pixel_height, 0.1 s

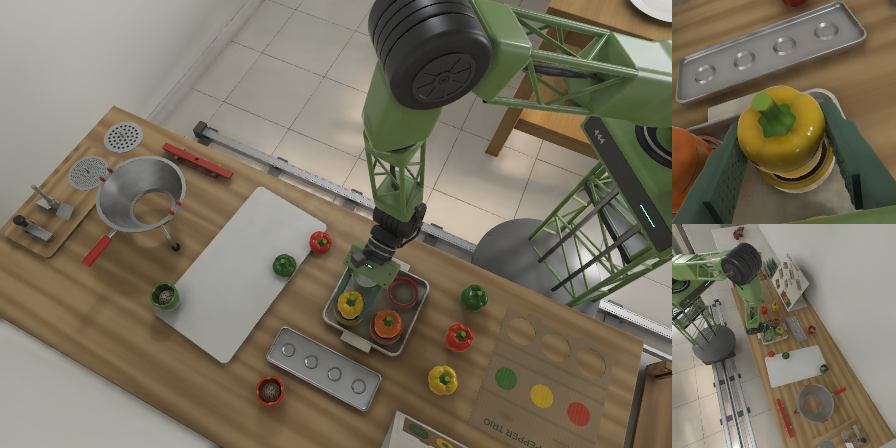R 35 1005 284, -44 57 -69, -85 0 53, 57. Base. Camera 1055, 0 90 44, 100 -1 0

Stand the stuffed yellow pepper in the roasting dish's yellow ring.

R348307045500500500497 B500500500
